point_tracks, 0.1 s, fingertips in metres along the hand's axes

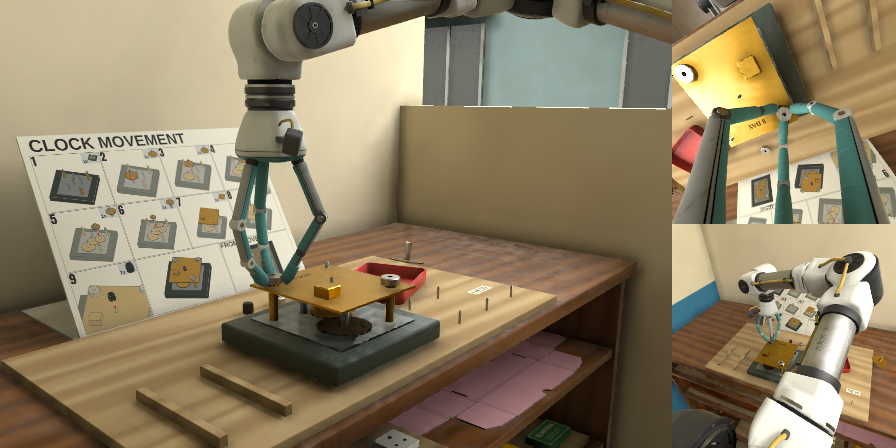R -79 63 796, 0 98 20, -99 -3 12, 20, tips 0 -16 199, 14 9 199, -14 7 199. Base. Camera 320, 0 -98 -20
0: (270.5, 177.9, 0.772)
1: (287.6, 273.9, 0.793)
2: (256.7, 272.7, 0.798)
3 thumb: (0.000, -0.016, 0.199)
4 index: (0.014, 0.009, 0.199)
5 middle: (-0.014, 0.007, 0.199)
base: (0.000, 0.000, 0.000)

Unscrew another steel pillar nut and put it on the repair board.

0: (270.3, 178.5, 0.772)
1: (280.8, 272.5, 0.802)
2: (262.9, 275.4, 0.789)
3 thumb: (0.000, -0.011, 0.198)
4 index: (0.006, 0.003, 0.196)
5 middle: (-0.004, 0.006, 0.196)
